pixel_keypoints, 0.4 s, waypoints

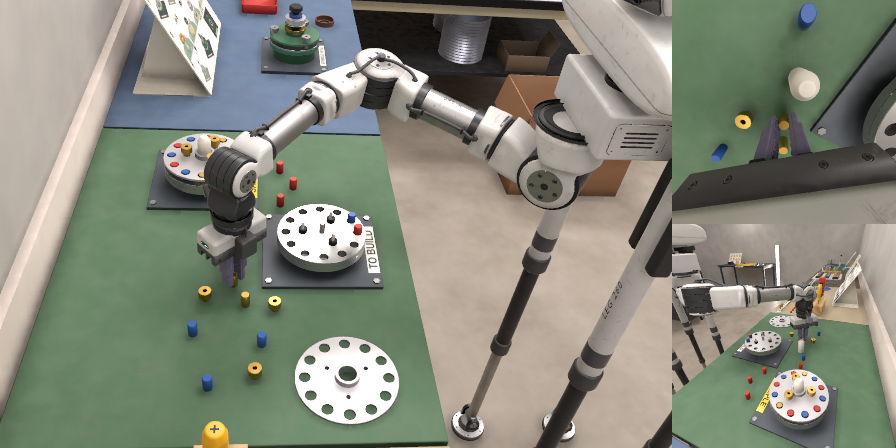R -179 90 1158, -8 75 65, 69 -43 58, 15. Base. Camera 1729, 8 -75 -65

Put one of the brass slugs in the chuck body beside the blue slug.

R414447484409532489418525482 B500500500
